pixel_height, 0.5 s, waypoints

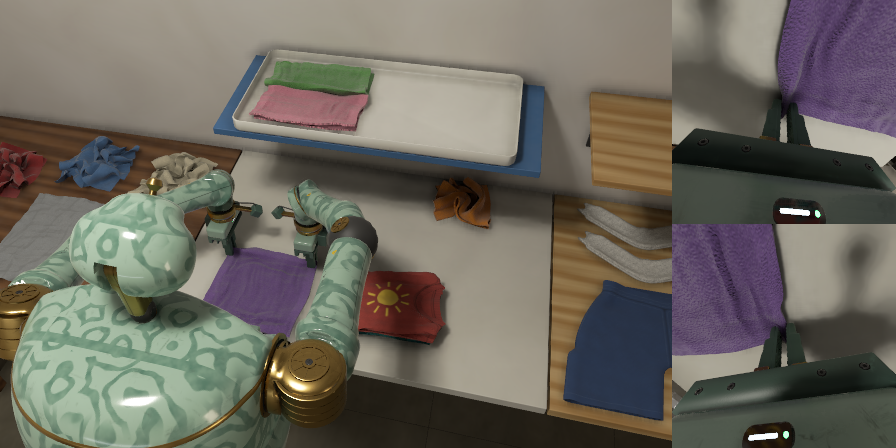R -110 1201 954, -1 100 -5, 25 5 97, 9. L -321 1202 1002, -1 100 -5, -24 -5 -97, 10. Base. Camera 1217, -3 74 67, 100 4 0

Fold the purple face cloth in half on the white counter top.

R311262015497500501497 L229249014496500501496 B500500500
